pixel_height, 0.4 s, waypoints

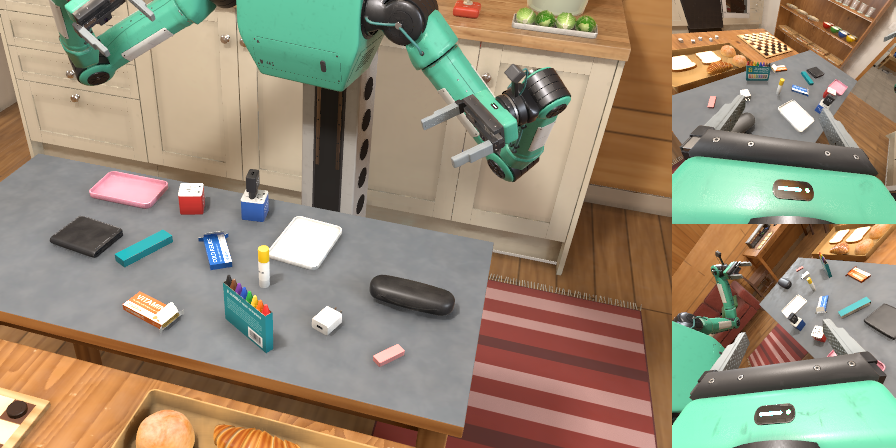R -405 507 1365, 74 40 -54, -67 42 -61, 110. L 217 583 1092, -89 35 -30, -35 -11 93, 110. Base. Camera 854, 2 58 82, 100 -4 0

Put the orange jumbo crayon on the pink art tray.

R127031347500500500500 L444141269500500500500 B509575479
